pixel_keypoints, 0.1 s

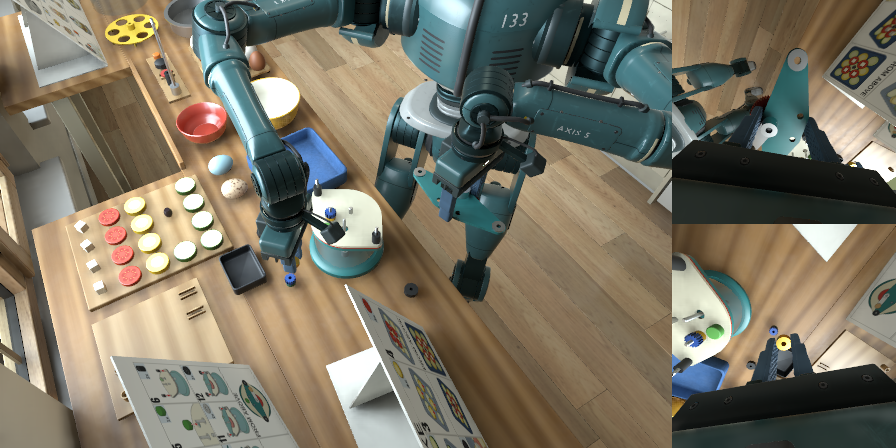R -74 60 851, 2 60 80, -28 77 -57, 19. L 199 -37 802, 4 59 80, -73 57 -39, 59. Base. Camera 869, -3 -60 -80

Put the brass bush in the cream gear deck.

R460441496470499495463521499 L636384499607483501636446498
